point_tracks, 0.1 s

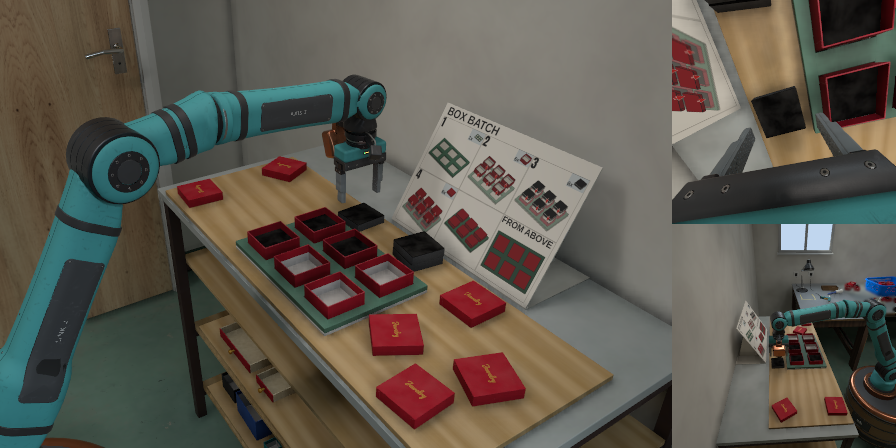R 53 -74 1495, 0 86 50, -84 27 -47, 85. Camera 780, 0 -86 -50
0: (359.5, 142.0, 1.435)
1: (377.0, 185.1, 1.520)
2: (339.0, 196.4, 1.471)

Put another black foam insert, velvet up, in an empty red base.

0: (361.6, 145.6, 1.444)
1: (379.1, 188.1, 1.529)
2: (341.4, 199.6, 1.480)
